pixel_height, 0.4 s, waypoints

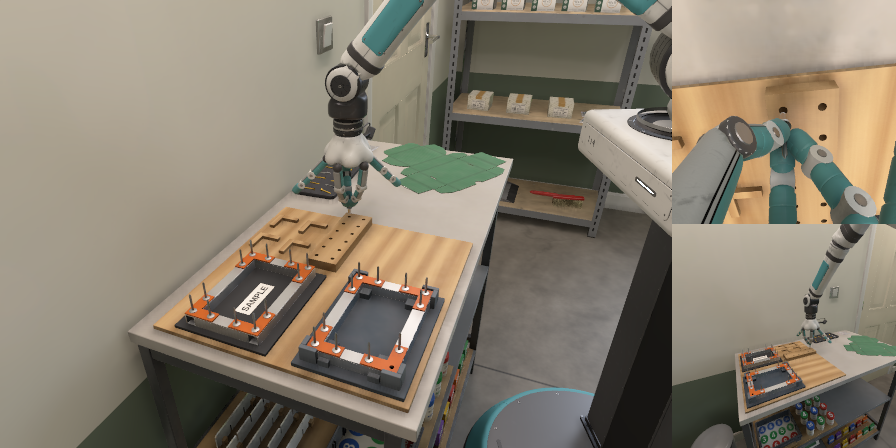R 15 487 959, 0 100 0, 10 0 -99, 0, tips 0 -7 147, 112 -36 130, 5 6 148, -6 6 148, -112 -36 130. Base. Camera 560, -1 50 87, 100 3 0

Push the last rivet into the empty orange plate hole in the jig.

R353191114501499500500t500507496i489503509m495494494r504496496l511504509 B501500500
